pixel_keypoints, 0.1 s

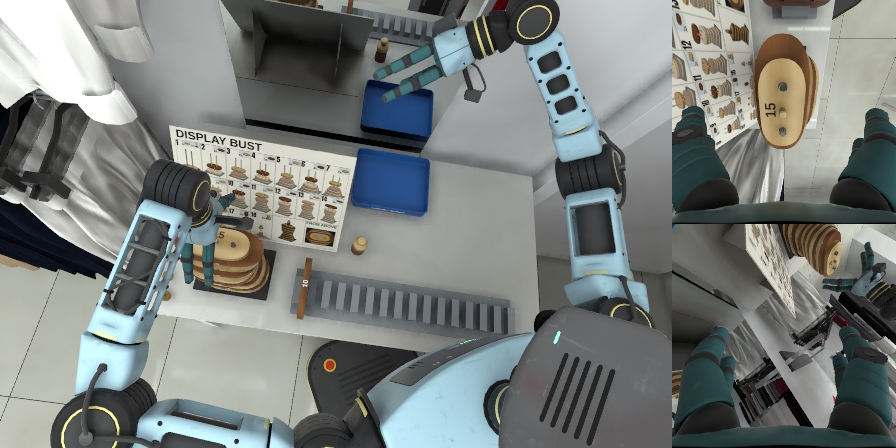R 105 -257 669, -83 23 51, -37 47 -80, 112, tips 19 -66 131, 19 66 131, -19 66 131, -19 -66 131. L -238 25 724, -10 34 94, -14 93 -35, 112, tips 18 87 119, 19 -85 121, -19 -85 120, -19 86 121. Base. Camera 1006, 9 -33 -94

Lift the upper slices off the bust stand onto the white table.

R625235500t500500500i500500500m500500500r500500500 L361484500t500507494i500491492m500490492r500509492 B500500500
